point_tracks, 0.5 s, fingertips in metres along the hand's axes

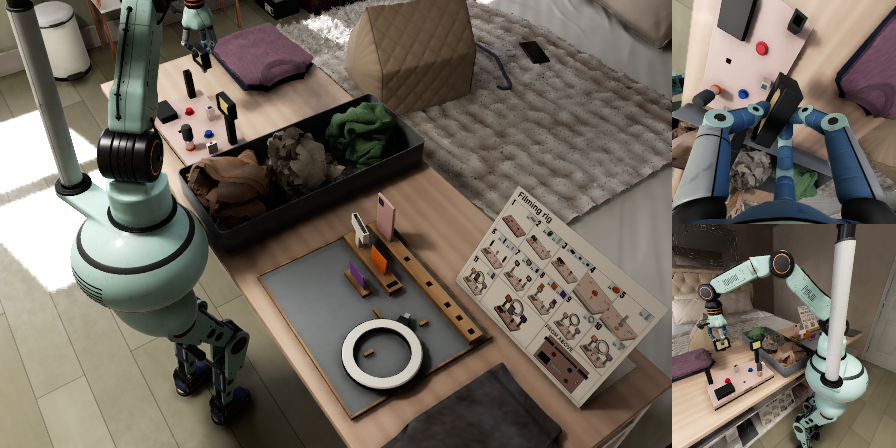R -401 -527 1900, 1 67 74, 83 -42 38, 13, tips 0 -25 147, 9 5 144, -6 5 145. Base. Camera 2098, -1 -67 -74
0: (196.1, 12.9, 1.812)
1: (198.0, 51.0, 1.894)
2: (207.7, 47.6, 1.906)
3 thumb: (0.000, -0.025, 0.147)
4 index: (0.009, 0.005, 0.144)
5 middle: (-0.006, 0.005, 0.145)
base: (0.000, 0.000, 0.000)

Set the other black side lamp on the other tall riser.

0: (176.7, 9.2, 1.876)
1: (181.0, 45.5, 1.962)
2: (186.8, 43.5, 1.969)
3 thumb: (0.000, -0.004, 0.138)
4 index: (0.007, -0.006, 0.140)
5 middle: (-0.003, -0.010, 0.138)
